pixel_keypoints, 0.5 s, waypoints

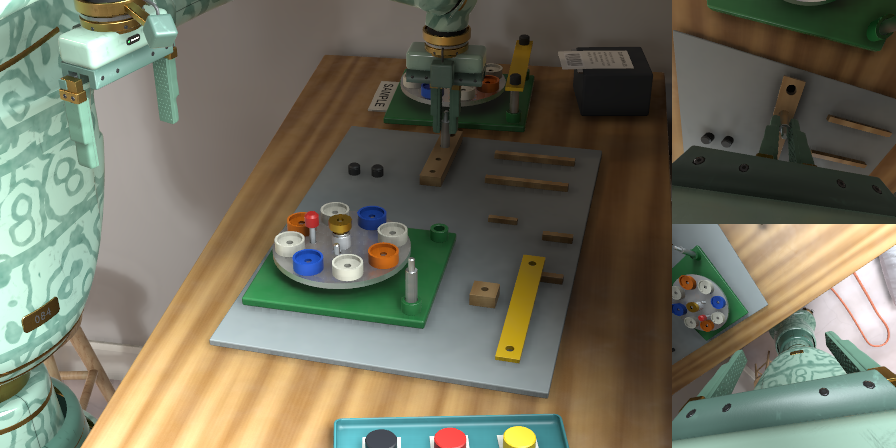R -215 -95 1163, 4 86 51, -57 44 -70, 110. L 165 -151 1686, 4 86 51, 97 9 -23, 13. Base. Camera 794, -4 -86 -51

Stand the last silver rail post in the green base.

R278199500 L609217491617331492599328491 B500500500
